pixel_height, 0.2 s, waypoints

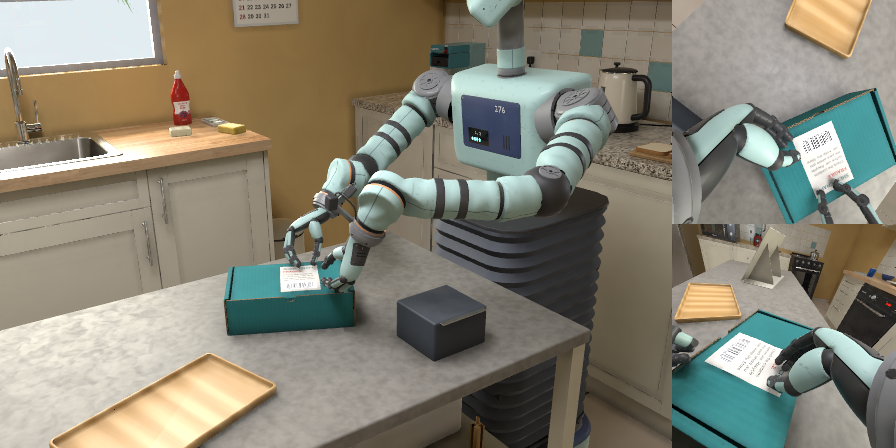R -77 512 1189, 5 84 -55, -100 0 -9, 17, tips 13 24 104, 18 54 105, 3 54 105. L -32 493 1085, -57 49 66, -6 -82 57, 14, tips 13 -26 105, 17 -53 105, 4 -52 106. Base. Camera 605, -1 34 94, 100 3 0

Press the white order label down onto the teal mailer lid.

R304261089500500499502t500500499i500500500m499503501 L334275103501501500500t500501500i500499500m500500500 B500500500
